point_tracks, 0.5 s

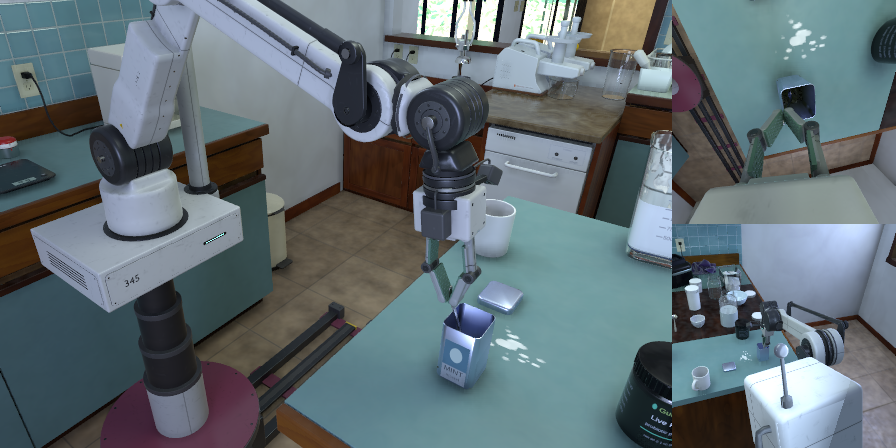R 158 97 676, 11 91 40, 78 17 -60, 2. Camera 1516, 0 -88 -48
0: (448.5, 213.6, 0.627)
1: (442.6, 291.5, 0.682)
2: (457.4, 295.6, 0.669)

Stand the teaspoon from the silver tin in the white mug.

0: (456.7, 169.6, 0.596)
1: (450.5, 255.1, 0.651)
2: (464.7, 258.3, 0.639)
